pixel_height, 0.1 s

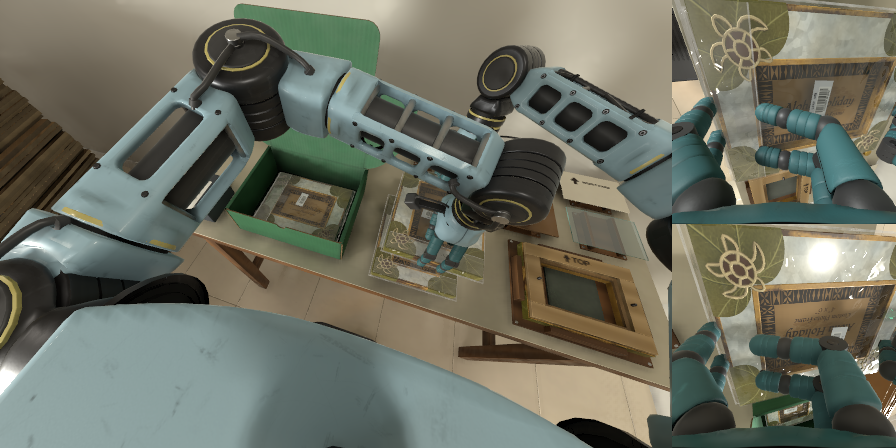R 242 392 313, -10 96 -25, -33 -27 -91, 32, tips 19 -66 129, 19 -17 103, -19 -17 103, -19 -66 129. L 204 393 207, 9 96 25, 33 -26 91, 36, tips 19 -16 115, 19 -68 127, -19 -68 127, -19 -17 103. Base. Camera 540, 0 87 50, 100 0 0

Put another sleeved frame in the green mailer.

R445189149499500500485t500508502i500500500m500500500r500509503 L439230149501500500485t500500500i500510504m500510504r500500500 B500500500
